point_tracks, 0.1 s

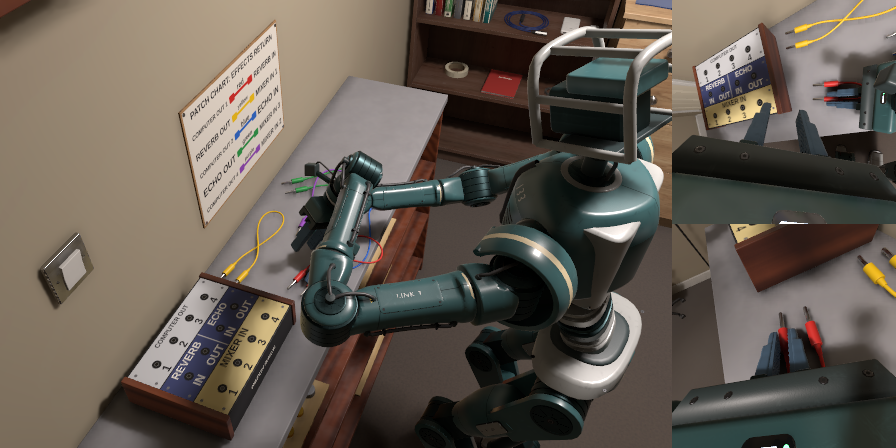R -52 129 1405, -48 87 -8, -81 -40 43, 13. L -62 40 1239, -53 66 54, 67 -6 74, 35. Base. Camera 1078, -1 -72 -69
0: (337.5, 233.6, 1.415)
1: (318.2, 282.2, 1.398)
2: (307.0, 276.0, 1.412)
10: (335.8, 202.8, 1.175)
11: (313.8, 241.4, 1.259)
12: (294.5, 243.7, 1.218)
base: (0.000, 0.000, 0.000)

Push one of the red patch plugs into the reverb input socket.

0: (343.8, 231.2, 1.400)
1: (322.2, 279.1, 1.386)
2: (315.2, 275.3, 1.395)
10: (335.6, 202.8, 1.175)
11: (313.6, 241.4, 1.259)
12: (294.4, 243.8, 1.218)
